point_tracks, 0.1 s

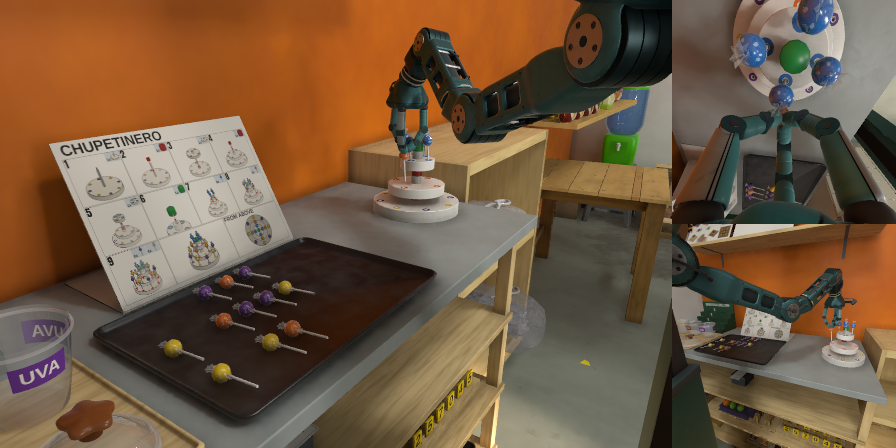R 169 -187 1259, 1 95 33, 57 26 -78, 4, tips 0 -12 152, 6 3 151, -11 6 153. Base. Camera 1237, -1 -94 -33
0: (406.7, 94.6, 1.220)
1: (401.5, 144.8, 1.269)
2: (408.3, 146.3, 1.250)
3: (0.000, -0.012, 0.152)
4: (0.006, 0.003, 0.151)
5: (-0.011, 0.006, 0.153)
base: (0.000, 0.000, 0.000)

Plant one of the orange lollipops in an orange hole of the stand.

0: (406.6, 95.5, 1.222)
1: (402.0, 145.8, 1.269)
2: (407.6, 147.0, 1.253)
3: (0.000, -0.009, 0.151)
4: (0.004, 0.002, 0.150)
5: (-0.006, 0.003, 0.150)
